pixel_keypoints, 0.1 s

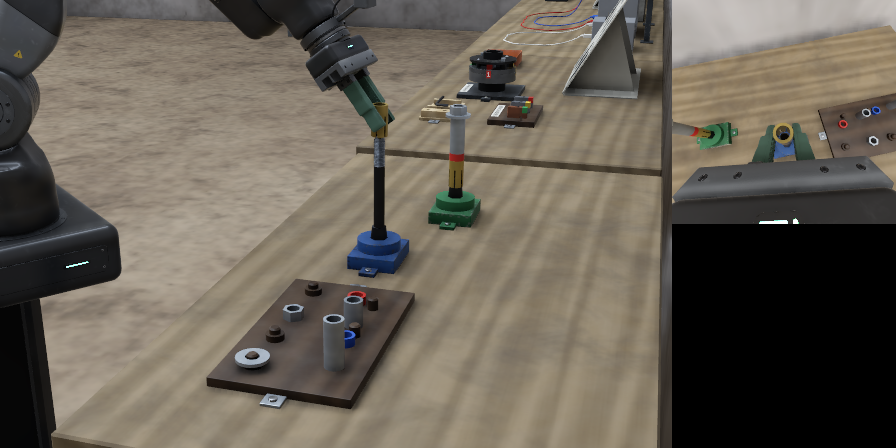R 62 -148 1341, 56 83 2, -43 31 -85, 23. Camera 538, -1 -94 -34

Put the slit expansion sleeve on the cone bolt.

R496251503546354496540358511
